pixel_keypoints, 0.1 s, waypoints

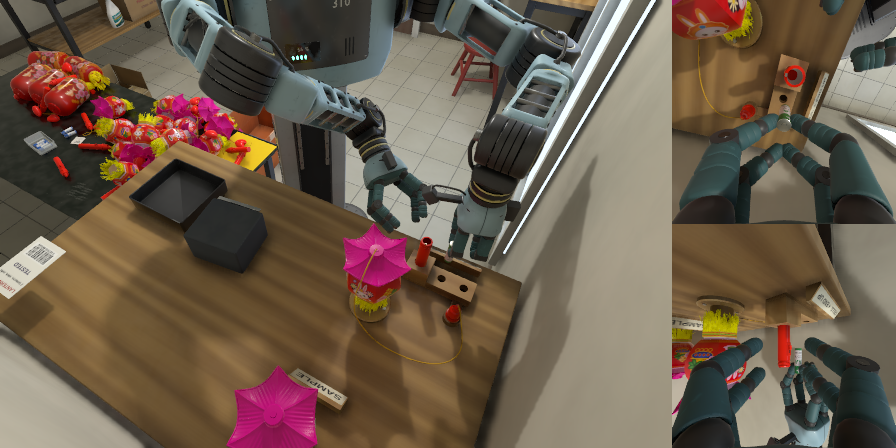R 133 -10 734, 38 91 -17, 91 -33 26, 42, tips 19 -30 131, 19 29 131, -19 29 131, -19 -29 131. L 220 40 653, 0 63 78, 25 -76 61, 8, tips 19 12 130, 19 -12 131, -19 -7 130, -19 4 130. Base. Camera 1465, -1 -63 -78

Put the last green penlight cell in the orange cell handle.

R543409499552499499582483501t500500500i500500500m500500500r500501500 L647422470626499464627512469t500485493i500525486m500523487r500476485 B500500500
